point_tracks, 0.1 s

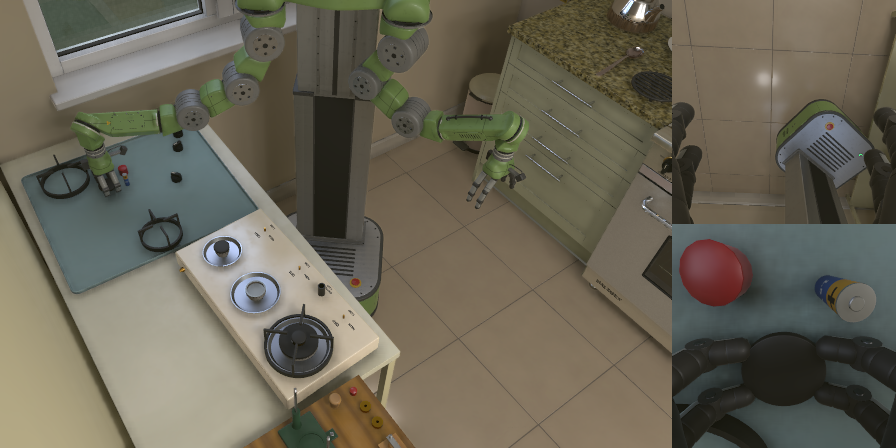R -741 -122 1983, -3 66 75, 56 63 -53, 41, tips 19 -29 131, 18 29 131, -18 29 131, -18 -29 131. L 476 -100 1870, -3 66 75, -81 43 -40, 126, tips 18 74 147, 18 -74 147, -18 -74 147, -18 74 147. Base. Camera 2235, 3 -66 -75
0: (97.9, 158.4, 1.893)
1: (104.1, 180.1, 1.999)
2: (110.9, 191.4, 1.967)
3: (0.019, -0.029, 0.131)
4: (0.018, 0.029, 0.131)
5: (-0.018, 0.029, 0.131)
6: (-0.018, -0.029, 0.131)
10: (499.2, 161.8, 1.779)
11: (473.1, 200.3, 1.840)
12: (506.7, 180.9, 1.899)
13: (0.018, 0.074, 0.147)
14: (0.018, -0.074, 0.147)
15: (-0.018, -0.074, 0.147)
16: (-0.018, 0.074, 0.147)
base: (0.000, 0.000, 0.000)

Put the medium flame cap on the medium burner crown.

0: (97.4, 157.5, 1.889)
1: (104.6, 180.5, 1.992)
2: (109.7, 189.0, 1.967)
3: (0.019, -0.021, 0.128)
4: (0.018, 0.017, 0.127)
5: (-0.018, 0.016, 0.127)
6: (-0.018, -0.017, 0.127)
10: (499.1, 161.7, 1.779)
11: (473.1, 200.2, 1.840)
12: (506.6, 180.8, 1.899)
